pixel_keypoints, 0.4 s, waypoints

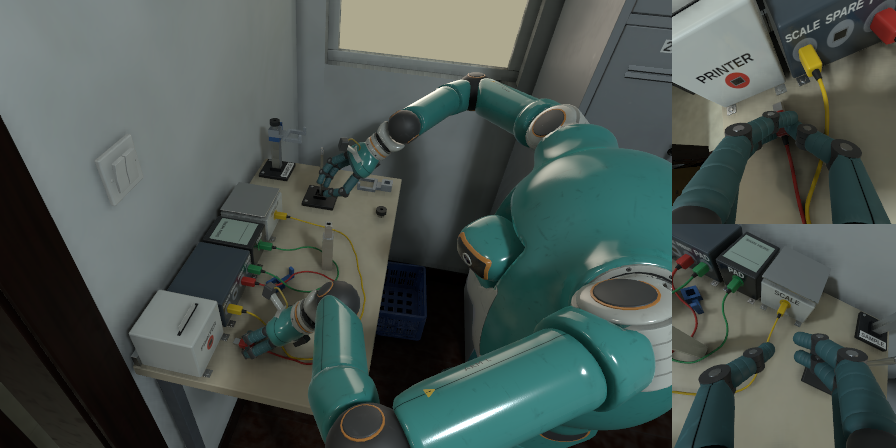R -22 -91 1049, -73 52 44, -22 -79 57, 20, tips 0 -19 145, 12 18 147, -12 19 147. L -164 227 837, -71 42 56, 48 -29 83, 0, tips 0 9 143, 12 6 141, -12 -13 147. Base. Camera 745, 4 -76 -65

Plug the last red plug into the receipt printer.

R527400500492454498488432502t500500500i500499500m500500500 L455637481417661482410669482t500480489i500509495m500522489 B500500500
